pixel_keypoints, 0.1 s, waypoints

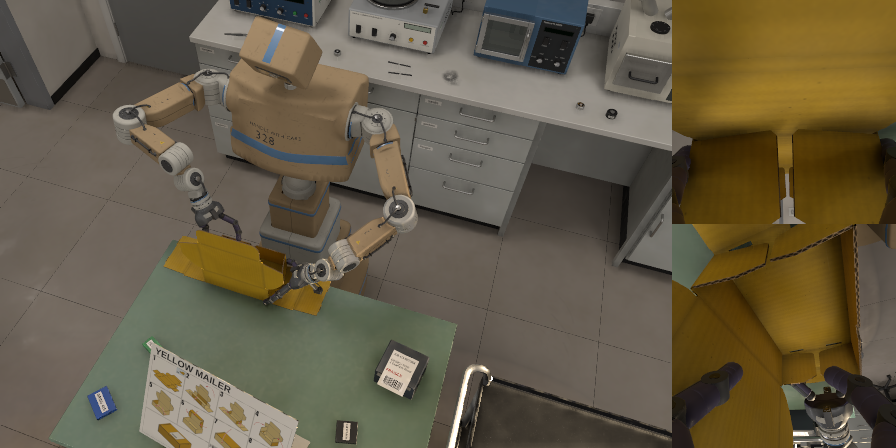R -330 64 1843, 39 81 43, 68 -57 47, 66, tips 0 -42 146, 0 41 147. L -188 179 1914, -72 20 67, -33 75 -58, 126, tips 0 80 143, 0 -77 144. Base. Camera 2506, 1 -61 -79

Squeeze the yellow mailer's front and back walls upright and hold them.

R372473492376537484404514482t500500500i500500500 L466575500432609501448558499t500470509i500548508 B500500500
